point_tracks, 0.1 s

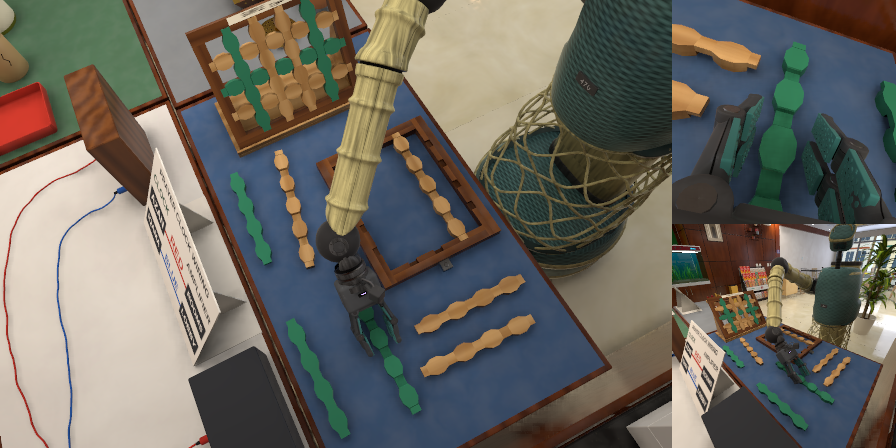R 90 235 987, 37 88 28, -90 42 -12, 50. Camera 1036, -7 -40 -91
0: (357.4, 287.3, 0.953)
1: (393.3, 328.8, 0.991)
2: (363.1, 343.9, 0.983)

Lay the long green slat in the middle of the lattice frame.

0: (357.4, 287.4, 0.953)
1: (384.7, 333.2, 0.988)
2: (371.8, 339.6, 0.985)
